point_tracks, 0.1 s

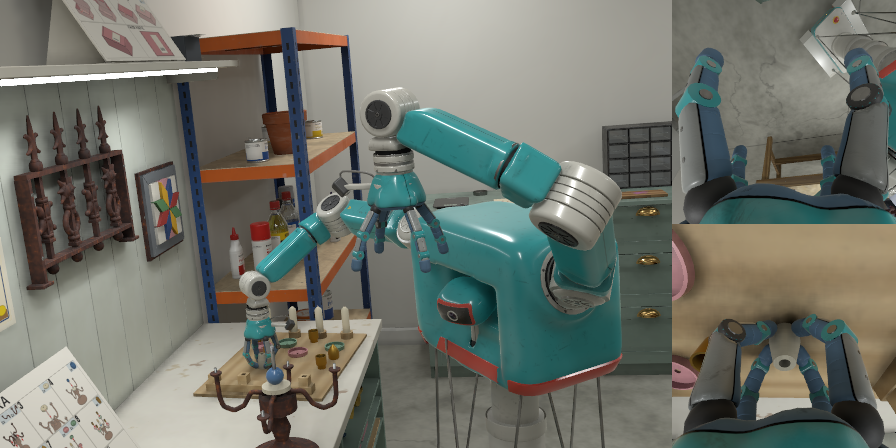R -195 369 2046, 8 98 20, -86 17 -47, 24, tips 0 -18 122, 19 0 122, 0 20 122, -19 0 122. L 97 47 1149, 9 98 20, -39 -15 91, 126, tips 0 73 123, 73 0 123, 0 -73 123, -73 0 123. Base. Camera 774, -9 -98 -20
0: (257.4, 318.6, 2.022)
1: (269.6, 359.2, 2.057)
2: (254.5, 363.5, 2.035)
3: (0.000, -0.018, 0.122)
4: (0.019, 0.000, 0.122)
5: (0.000, 0.020, 0.122)
6: (-0.019, 0.000, 0.122)
10: (393.9, 175.2, 1.125)
11: (378.1, 245.7, 1.215)
12: (424.2, 264.0, 1.083)
13: (0.000, 0.073, 0.123)
14: (0.073, 0.000, 0.123)
15: (0.000, -0.073, 0.123)
16: (-0.073, 0.000, 0.123)
base: (0.000, 0.000, 0.000)

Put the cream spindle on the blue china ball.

0: (257.2, 316.3, 2.020)
1: (266.9, 357.7, 2.051)
2: (256.8, 360.6, 2.037)
3: (0.000, -0.007, 0.117)
4: (0.002, 0.000, 0.114)
5: (0.000, 0.003, 0.114)
6: (-0.002, 0.000, 0.115)
10: (393.8, 175.3, 1.125)
11: (378.0, 245.8, 1.215)
12: (424.1, 264.1, 1.083)
